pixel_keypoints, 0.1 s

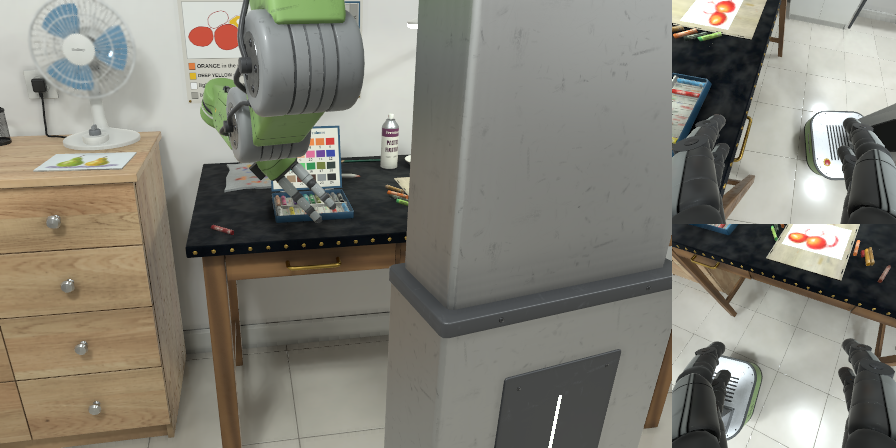R 471 -35 1005, -33 55 76, 83 -21 51, 126, tips 18 -74 147, 18 74 147, -18 74 147, -18 -74 147. L -47 -49 1079, 61 66 43, 30 31 -90, 126, tips 18 74 147, 18 -74 147, -18 -74 147, -18 74 147. Base. Camera 506, 0 -92 -39

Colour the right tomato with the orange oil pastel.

R799410503726483502773461502 L438397502488478502468448501 B511461500
